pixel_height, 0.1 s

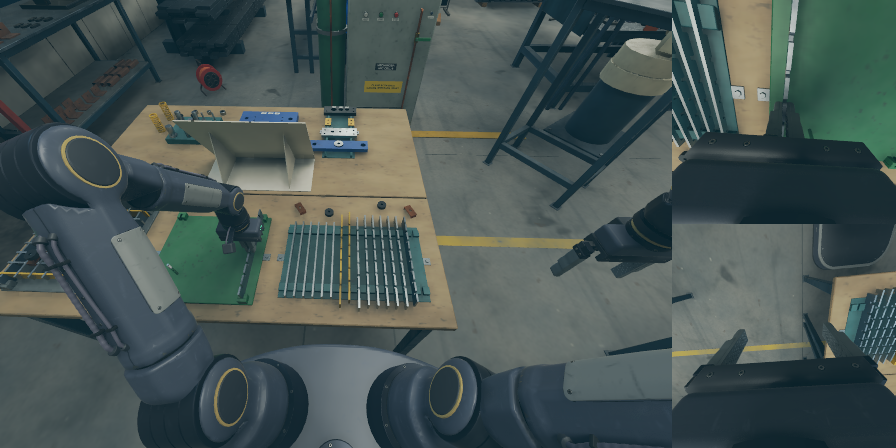R 497 464 233, 0 100 0, -100 0 3, 110. L -256 669 409, 1 100 2, -100 1 3, 5. Base. Camera 723, 0 80 60, 100 0 0

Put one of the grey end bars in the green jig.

R588269259500500500500 L250248049498500500495 B500500500
